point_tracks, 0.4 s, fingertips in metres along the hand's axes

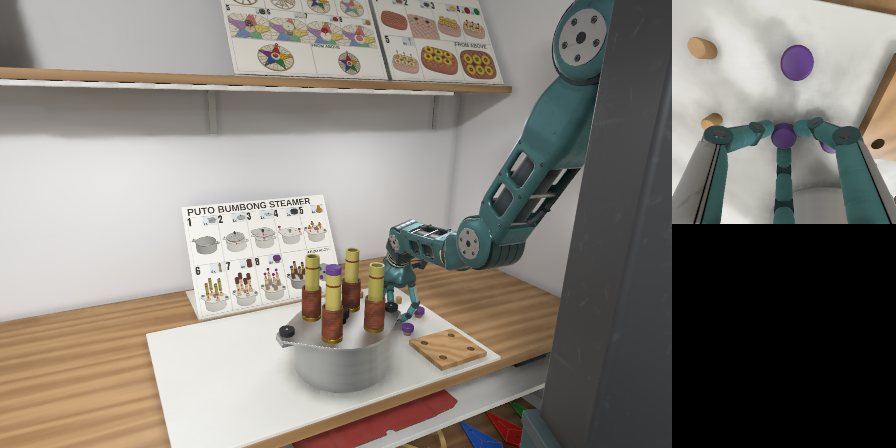R 146 230 1142, -3 96 28, 10 28 -95, 28, tips 0 -23 151, 19 11 151, -19 11 151. Base. Camera 573, 2 -96 -28
0: (395.6, 269.8, 1.108)
1: (390.5, 309.5, 1.165)
2: (394.7, 318.5, 1.119)
3 thumb: (0.000, -0.023, 0.151)
4 index: (0.019, 0.011, 0.151)
5 middle: (-0.019, 0.011, 0.151)
base: (0.000, 0.000, 0.000)

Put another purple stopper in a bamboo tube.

0: (395.6, 269.7, 1.108)
1: (391.3, 311.2, 1.155)
2: (393.8, 316.4, 1.129)
3 thumb: (0.000, 0.004, 0.138)
4 index: (-0.011, -0.006, 0.131)
5 middle: (0.011, -0.007, 0.131)
